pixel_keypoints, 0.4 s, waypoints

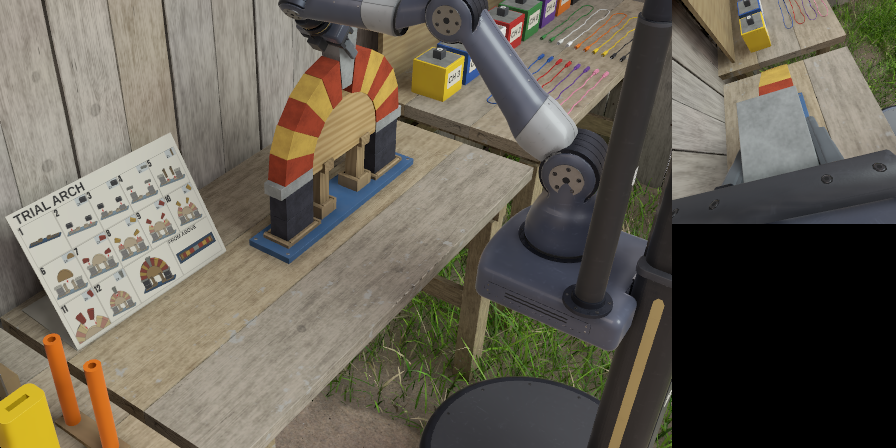R 12 -393 1868, 39 28 88, 81 35 -47, 50. Base. Camera 1197, 1 -81 -59

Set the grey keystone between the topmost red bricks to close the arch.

R483212507494246505515256507 B500500500
